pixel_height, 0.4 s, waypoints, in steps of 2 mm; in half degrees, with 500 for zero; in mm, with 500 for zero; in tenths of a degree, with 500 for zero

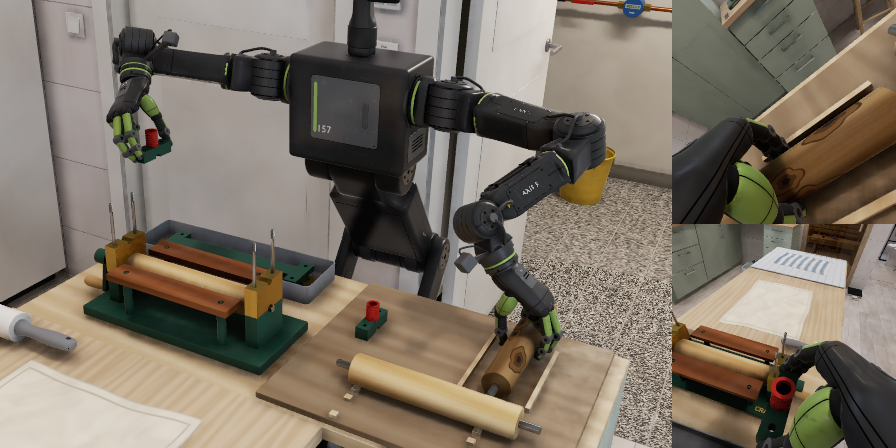R -334 528 1448, 44 87 -24, -47 0 -88, 74, tips 15 3 124, 24 92 126, 7 92 125, -10 43 56, -22 42 51. L 334 750 1142, 0 100 0, -88 0 48, 47, tips 15 -17 125, 24 -78 125, 7 -78 125, -10 -42 56, -22 -42 51. Base. Camera 1648, 1 42 91, 100 -3 0

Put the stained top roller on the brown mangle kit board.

R151146560500499499485t503533497i499484500m500484498r500500500l500500500 L521338454500500500534t500518500i500486500m500486500r500501506l500502504 B501500500
